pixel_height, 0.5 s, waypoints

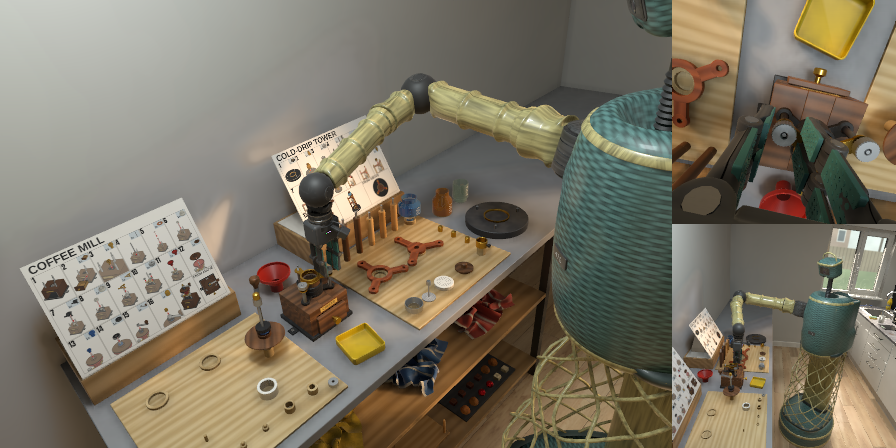R -112 797 1092, 0 100 1, -79 0 -62, 31. Base. Camera 968, -6 52 85, 99 11 0

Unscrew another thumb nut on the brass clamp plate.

R326264171499616501500 B500500500
